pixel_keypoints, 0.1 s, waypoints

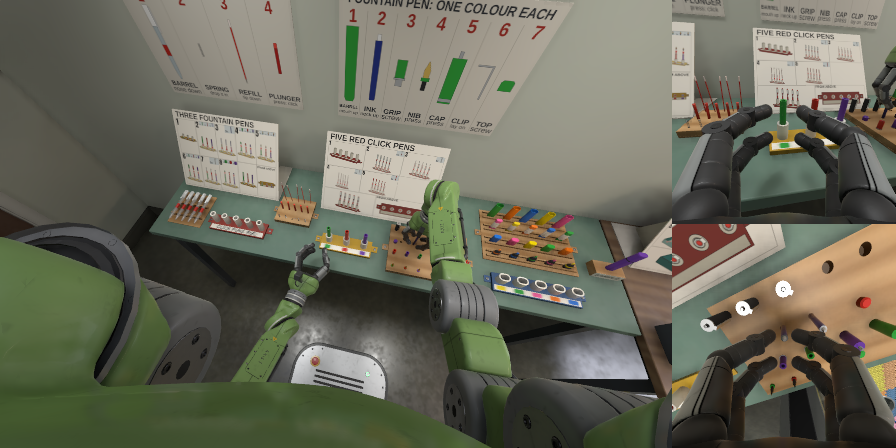R 279 56 881, 0 52 85, 82 49 -30, 16, tips 18 -16 147, 18 16 147, -18 16 147, -18 -16 147. L -59 91 831, 37 -78 50, 93 31 -19, 26, tips 18 21 147, 18 -21 147, -18 -21 147, -18 21 147. Base. Camera 834, 0 -52 -85

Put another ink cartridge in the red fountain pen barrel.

R589496502575521500581526504t500506500i500495500m500495500r500505500 L466589499489544499474535501t500501500i500500500m500500500r500500500 B500500500
